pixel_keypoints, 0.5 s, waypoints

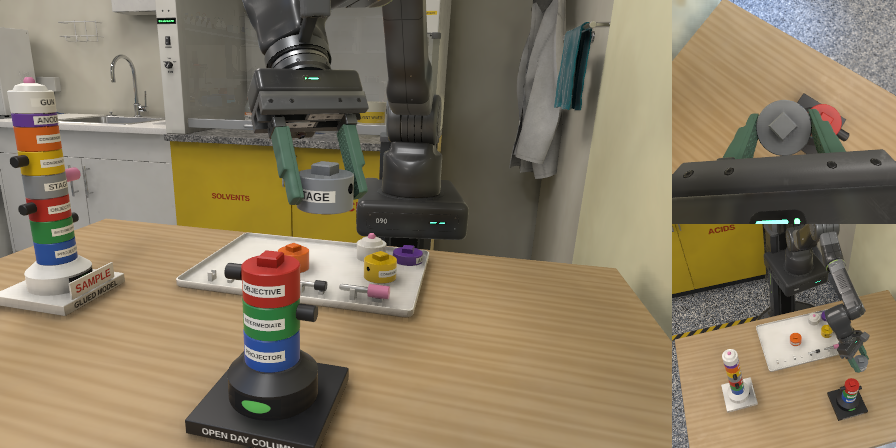R -9 -36 477, 21 94 -27, -92 10 -38, 55. Base. Camera 331, 1 -96 -28

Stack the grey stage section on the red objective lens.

R400331445464491463402508444 B500500500
